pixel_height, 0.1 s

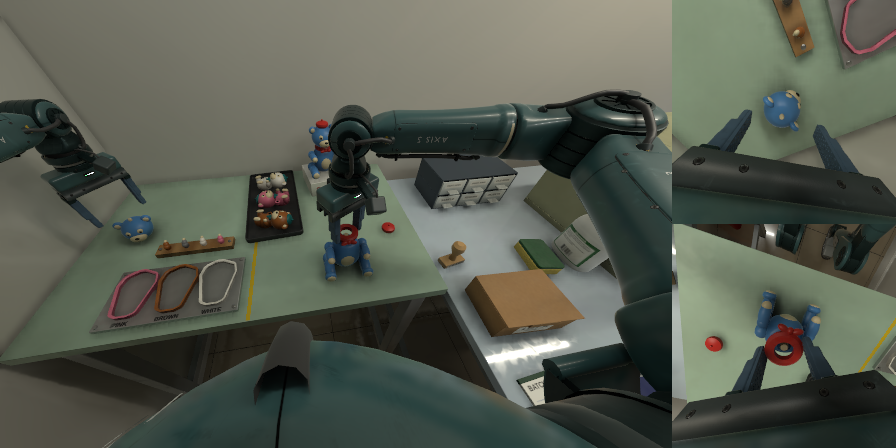R 22 346 326, 0 100 0, -78 0 -63, 50. L -521 357 404, 1 100 -1, -49 0 -87, 86. Base. Camera 451, 0 71 71, 100 0 0

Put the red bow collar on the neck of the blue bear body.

R345231099500500500490 B500500500
